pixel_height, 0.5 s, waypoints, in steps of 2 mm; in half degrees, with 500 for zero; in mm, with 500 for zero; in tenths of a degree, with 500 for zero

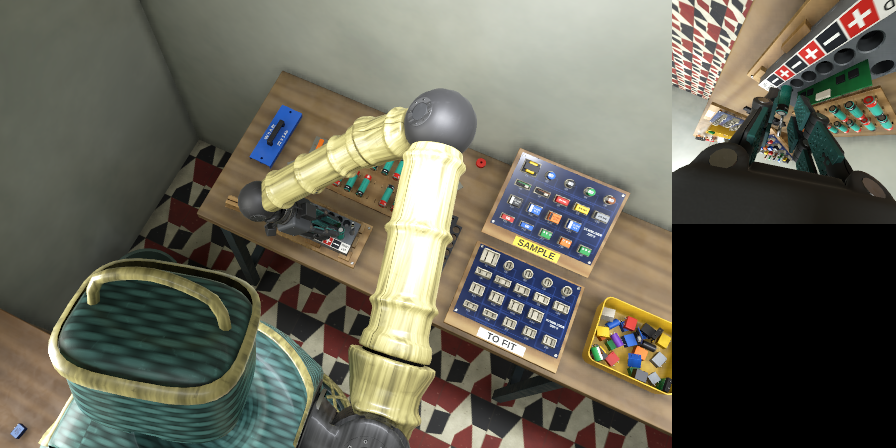R -10 1368 498, 64 77 2, -3 0 100, 22. Base. Camera 2269, 1 94 35, 100 -1 0

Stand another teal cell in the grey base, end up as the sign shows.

R326211456508555539500 B500500500
